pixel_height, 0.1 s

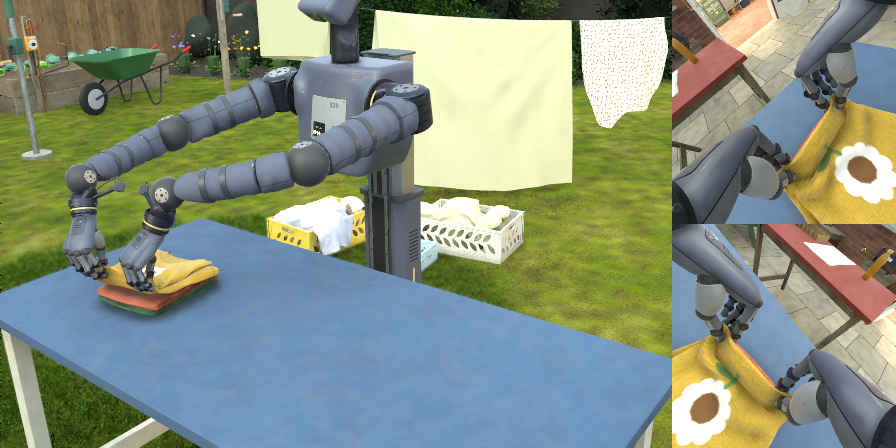R -577 700 1597, 24 96 16, -19 21 -96, 2, tips 13 37 124, 22 53 126, 10 56 127, -13 48 122, -27 49 109. L -460 700 1530, 8 96 25, 81 -21 55, 1, tips 18 -38 124, 21 -55 127, 2 -52 126, -12 -47 122, -28 -49 109. Base. Camera 785, -2 35 94, 100 4 0

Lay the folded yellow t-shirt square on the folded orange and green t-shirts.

R101274079501500500498t509545472i497472485m495483491r500499499l500500500 L144284079501500499499t503455472i497531484m504514492r499500500l500500500 B500500500
